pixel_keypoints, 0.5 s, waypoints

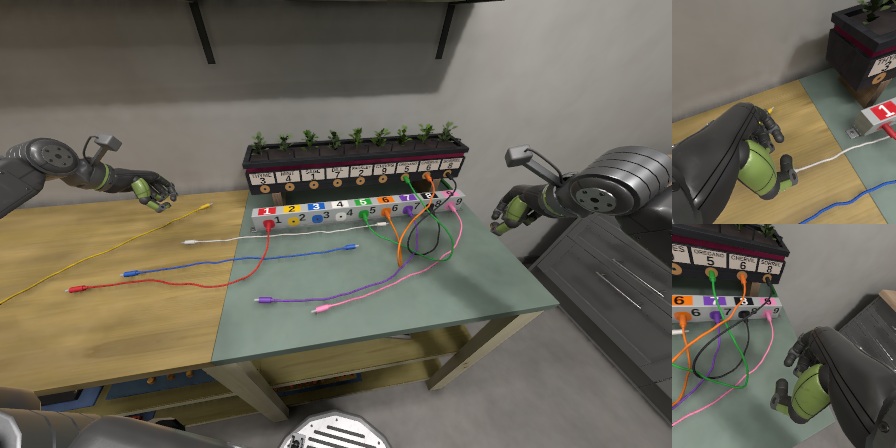R 340 2 487, -22 63 75, 51 -58 64, 9, tips 17 30 106, 18 65 108, 6 43 74, -9 40 66, -21 39 59. L -428 -49 589, 44 68 59, 14 59 -79, 9, tips 18 -30 106, 18 -64 108, 7 -43 74, -10 -41 65, -21 -39 60. Base. Camera 505, 0 -74 -68

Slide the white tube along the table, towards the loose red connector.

R704437501653507496654493505t500500500i500500500m500500500r500500499l500501500 L314478627349527609354516615t500500500i500500500m500500500r500500500l500500500 B500500500
